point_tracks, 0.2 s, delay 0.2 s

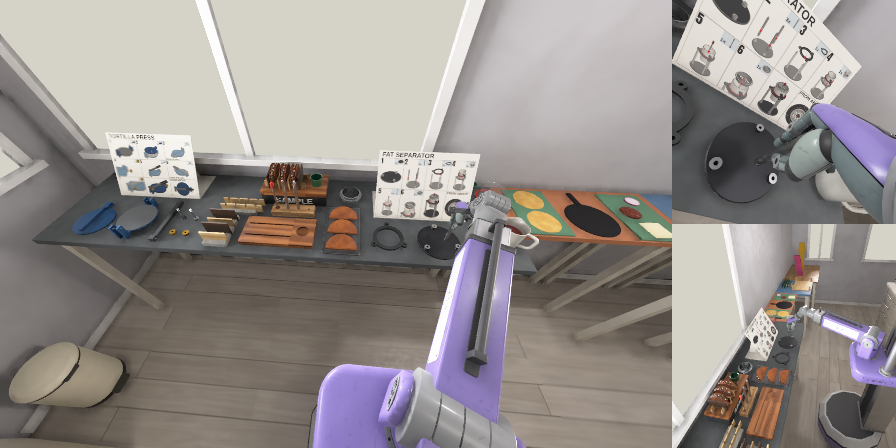R 443 1 851, 0 68 74, 24 -72 66, 7, tips 15 37 122, 23 59 122, 6 58 123, -8 29 66, -17 31 58. Base. Head 5 48. Camera 780, 0 -67 -74
0: (466.9, 199.2, 0.763)
1: (453.6, 225.9, 0.842)
2: (452.8, 220.8, 0.860)
3: (0.015, 0.037, 0.122)
4: (0.023, 0.059, 0.122)
5: (0.006, 0.058, 0.123)
6: (-0.008, 0.029, 0.066)
7: (-0.017, 0.031, 0.058)
base: (0.000, 0.000, 0.000)
head: (0.087, 0.838)

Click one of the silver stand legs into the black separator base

0: (485.0, 204.0, 0.754)
1: (469.7, 229.8, 0.836)
2: (469.1, 225.9, 0.849)
3: (0.015, 0.044, 0.120)
5: (0.006, 0.053, 0.121)
6: (-0.009, 0.029, 0.064)
7: (-0.016, 0.031, 0.059)
